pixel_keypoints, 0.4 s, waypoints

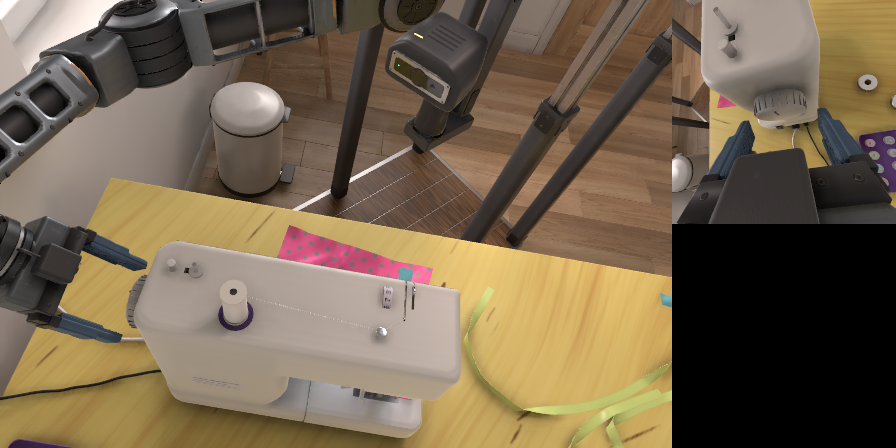R -261 90 602, 59 44 68, -15 88 -45, 82. Camera 1582, 12 -55 -83

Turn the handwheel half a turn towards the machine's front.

R198556504306570495286657515
